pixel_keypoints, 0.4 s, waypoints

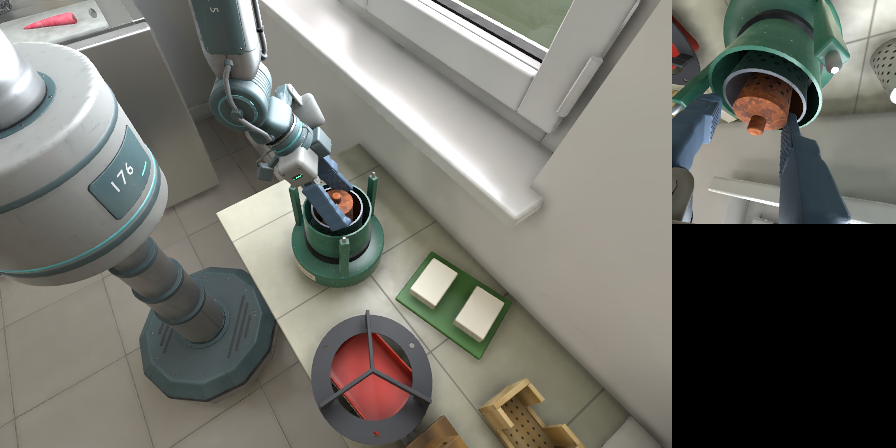R 12 -64 639, 56 46 69, 0 -83 55, 72. Camera 1510, -2 -55 -83

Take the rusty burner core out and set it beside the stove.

R465390501505472508505425494
